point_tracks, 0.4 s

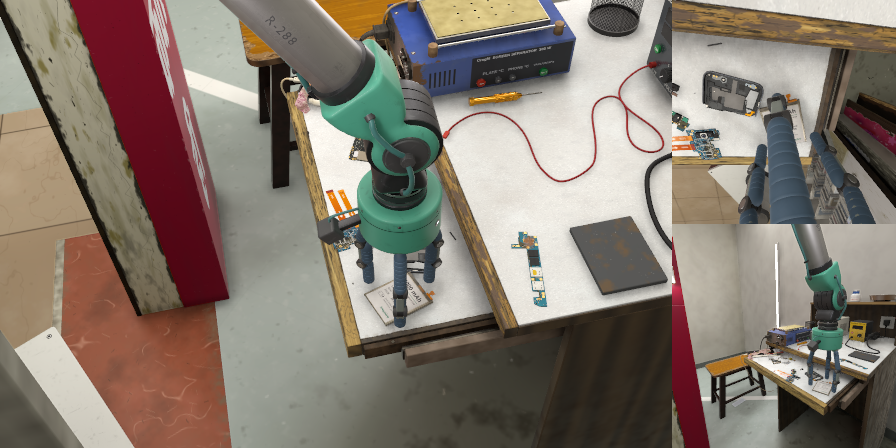R 86 88 1073, 6 64 76, 85 37 -38, 80. Camera 904, -6 -65 -76
0: (398.5, 231.8, 0.982)
1: (366.5, 273.5, 1.092)
2: (431.2, 303.0, 1.054)

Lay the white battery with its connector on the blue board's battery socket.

0: (398.9, 236.5, 0.989)
1: (367.2, 277.5, 1.099)
2: (431.4, 306.9, 1.061)
